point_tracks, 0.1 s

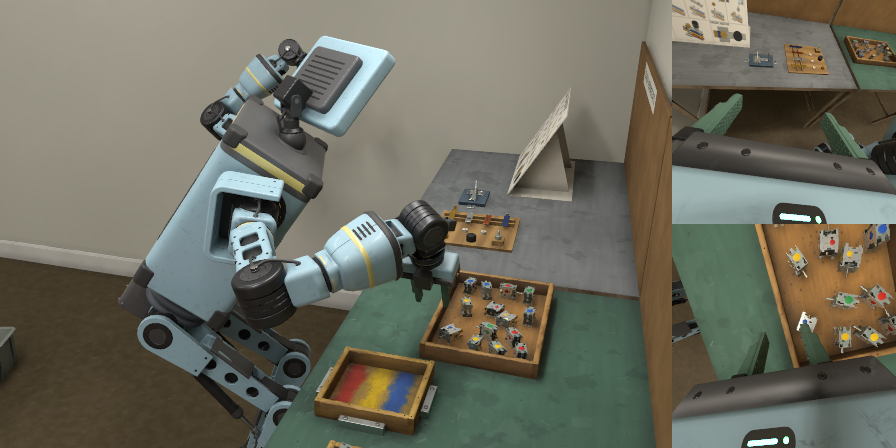R 194 147 1454, 17 70 70, 92 14 -37, 45. L 9 -394 2227, 71 68 -18, -53 34 -78, 110. Base. Camera 791, -1 -92 -38
0: (426.4, 256.6, 1.370)
1: (416.0, 293.4, 1.466)
2: (447.4, 299.3, 1.441)
10: (310.2, 69.7, 2.249)
11: (326.5, 99.1, 2.176)
12: (348.6, 90.4, 2.277)
base: (0.000, 0.000, 0.000)

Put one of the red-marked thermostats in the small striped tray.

0: (442.7, 258.2, 1.362)
1: (440.8, 293.3, 1.460)
2: (469.2, 303.2, 1.421)
10: (310.2, 69.7, 2.249)
11: (326.4, 99.1, 2.176)
12: (348.6, 90.3, 2.277)
